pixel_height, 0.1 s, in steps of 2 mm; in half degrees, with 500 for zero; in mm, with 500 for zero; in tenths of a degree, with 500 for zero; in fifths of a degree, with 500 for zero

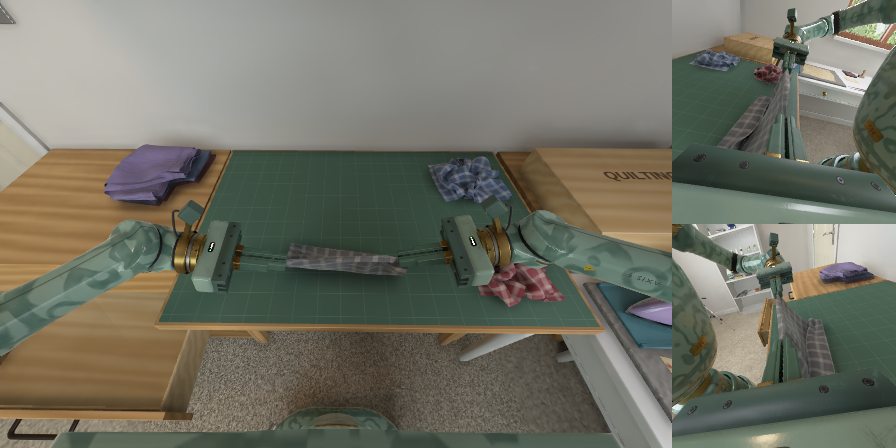R 121 379 224, -96 26 -1, -1 -2 100, 2. L -98 380 217, 97 26 2, 2 1 -100, 2. Base. Head 0 52. Camera 1323, 0 78 62, 100 0 0

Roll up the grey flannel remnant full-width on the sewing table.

R405247487499502512499 L271249488499502488502 B500500500 E500500
